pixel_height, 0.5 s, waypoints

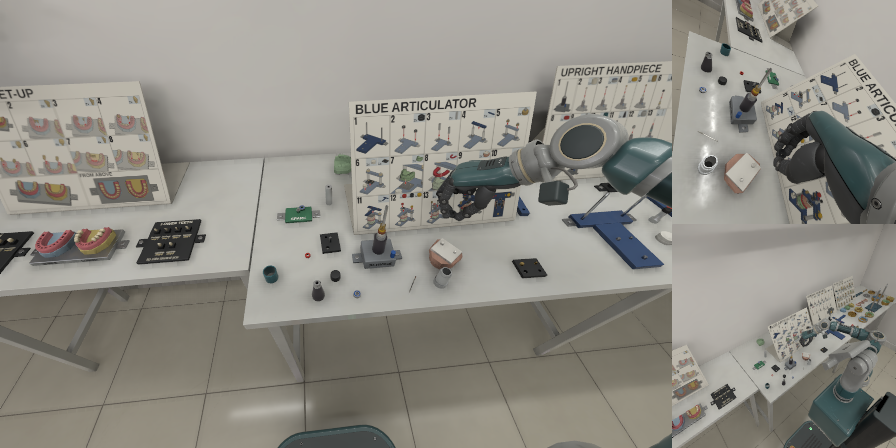R 238 391 370, -5 100 3, -84 -5 54, 7, tips 15 37 124, 24 58 125, 6 59 125, -10 43 56, -22 42 51. Base. Head -6 49. Camera 518, 0 75 66, 100 0 0

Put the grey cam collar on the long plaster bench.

R477231052500512499493t500509497i499497499m500495498r500499501l501499502 B500500500
